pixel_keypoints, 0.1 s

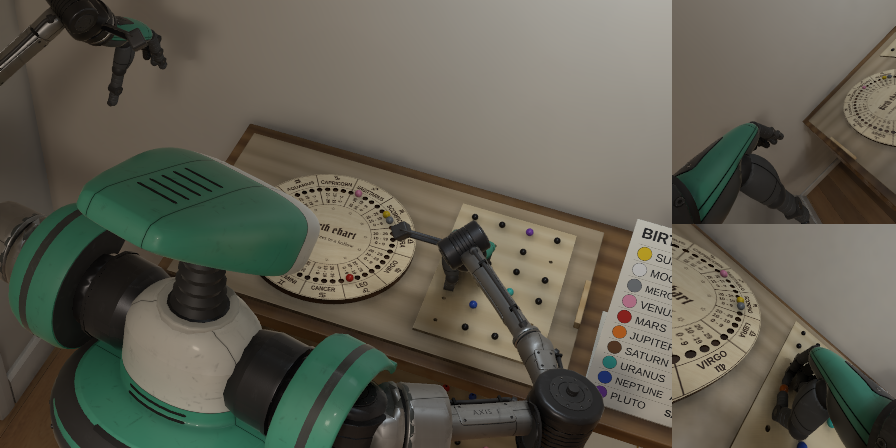R 199 92 1874, -6 69 72, 30 -68 67, 2, tips 18 33 106, 19 57 108, 7 43 71, -9 40 63, -21 39 57. L -320 -232 1768, -6 69 72, -53 59 -61, 96, tips 15 12 123, 21 -106 124, 4 -106 125, -13 -107 122, -28 -104 102. Base. Camera 1414, 5 -69 -72

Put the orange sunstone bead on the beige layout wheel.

R626501497614579498616568496t500502499i500498498m500500498r500500498l500500498 B500500500
